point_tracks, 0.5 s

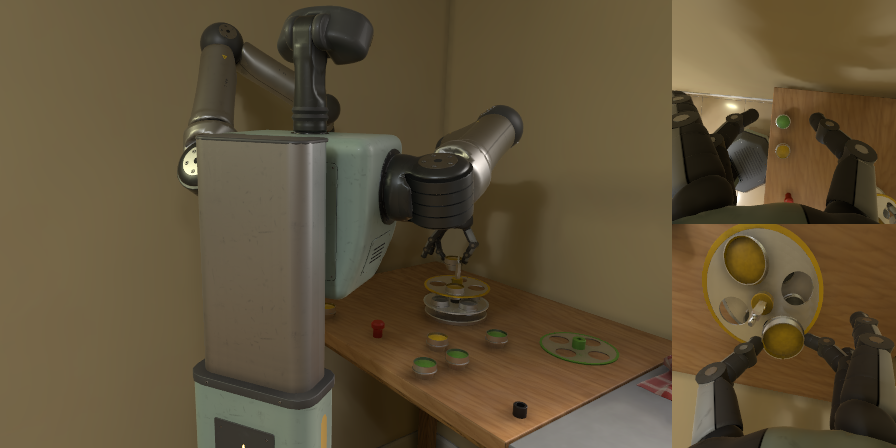R 331 91 1556, -2 97 22, -85 -14 51, 44, tips 0 -33 145, 23 79 145, 0 29 146, -23 78 145. L -112 -60 1549, -30 76 58, 81 -12 57, 59, tips 0 40 145, 23 -101 131, 0 -38 147, -23 -102 129. Base. Camera 582, 1 -98 -22
0: (455.8, 213.6, 1.530)
1: (463.7, 257.3, 1.540)
2: (441.9, 253.4, 1.573)
3: (0.000, -0.033, 0.145)
4: (0.023, 0.079, 0.145)
5: (0.000, 0.029, 0.146)
6: (-0.023, 0.078, 0.145)
10: (306.6, 166.8, 1.479)
11: (306.8, 200.4, 1.571)
12: (282.6, 203.0, 1.526)
13: (0.000, 0.040, 0.145)
14: (0.023, -0.101, 0.131)
15: (0.000, -0.038, 0.147)
16: (-0.023, -0.102, 0.129)
base: (0.000, 0.000, 0.000)

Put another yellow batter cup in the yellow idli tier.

0: (461.5, 215.4, 1.538)
1: (467.1, 258.4, 1.551)
2: (450.5, 255.5, 1.578)
3: (0.000, -0.021, 0.142)
5: (0.000, 0.012, 0.142)
10: (306.6, 166.7, 1.479)
11: (306.8, 200.3, 1.571)
12: (282.5, 203.0, 1.525)
13: (0.000, 0.040, 0.146)
14: (0.023, -0.104, 0.128)
